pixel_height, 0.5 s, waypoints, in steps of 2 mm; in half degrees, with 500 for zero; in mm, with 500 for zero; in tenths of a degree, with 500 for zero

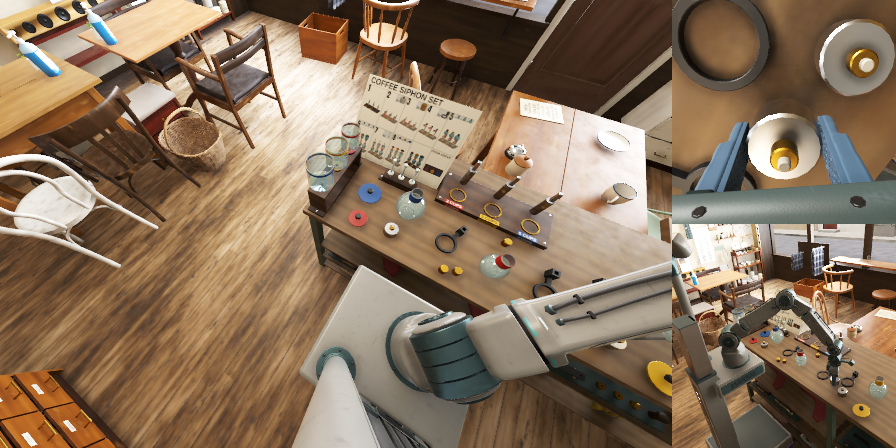R 765 717 50, 1 100 0, -1 0 -100, 50. Base. Camera 1521, 0 89 45, 100 0 0

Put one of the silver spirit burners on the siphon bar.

R564254417500481500490 B500500500
